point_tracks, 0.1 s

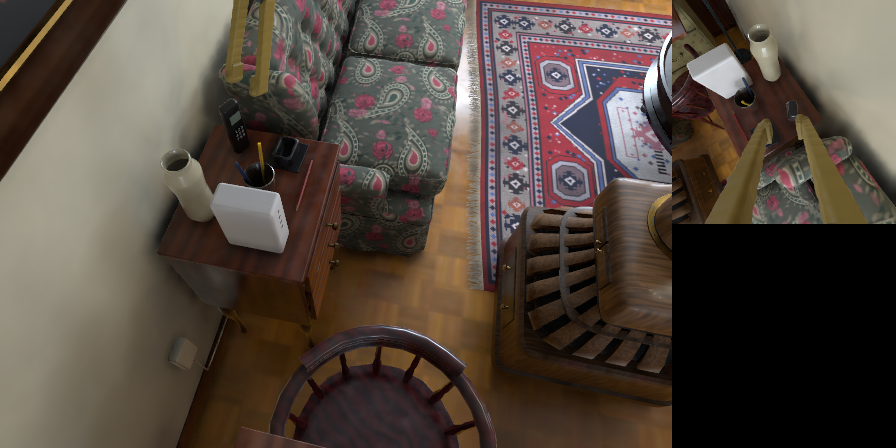R -197 -317 978, -22 74 64, -80 -51 31, 49. Camera 1647, -2 -48 -88
0: (251.1, 22.7, 0.902)
1: (257.0, 85.2, 0.967)
2: (233.9, 72.3, 0.989)

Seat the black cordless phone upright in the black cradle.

0: (242.8, 21.9, 0.898)
1: (246.4, 84.6, 0.964)
2: (225.3, 69.8, 0.987)
